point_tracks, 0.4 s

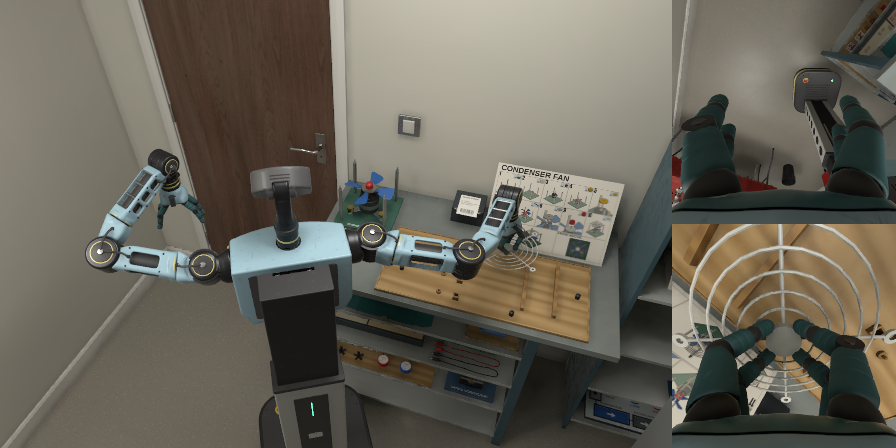R 585 77 1835, 17 75 64, -88 40 -24, 18, tips 19 -18 130, 19 17 130, -19 17 130, -19 -18 130. L -494 -18 1711, 3 73 68, 98 -15 11, 112, tips 19 66 131, 19 -66 131, -19 -66 131, -19 66 131. Base. Camera 1457, -4 -73 -69
0: (507.3, 219.2, 1.758)
1: (510.5, 243.2, 1.840)
2: (501.4, 247.9, 1.831)
3: (0.019, -0.018, 0.130)
4: (0.019, 0.017, 0.130)
5: (-0.019, 0.017, 0.130)
6: (-0.019, -0.018, 0.130)
10: (171.1, 188.4, 1.629)
11: (201.0, 214.5, 1.718)
12: (159.1, 220.5, 1.704)
13: (0.019, 0.066, 0.131)
14: (0.019, -0.066, 0.131)
15: (-0.019, -0.066, 0.131)
16: (-0.019, 0.066, 0.131)
base: (0.000, 0.000, 0.000)

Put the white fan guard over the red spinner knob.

0: (473.1, 196.0, 1.789)
1: (474.8, 221.5, 1.870)
2: (469.2, 224.1, 1.865)
3: (0.019, -0.014, 0.129)
4: (0.019, 0.009, 0.127)
5: (-0.019, 0.008, 0.127)
6: (-0.019, -0.008, 0.127)
10: (170.9, 188.4, 1.629)
11: (200.9, 214.5, 1.718)
12: (159.1, 220.5, 1.704)
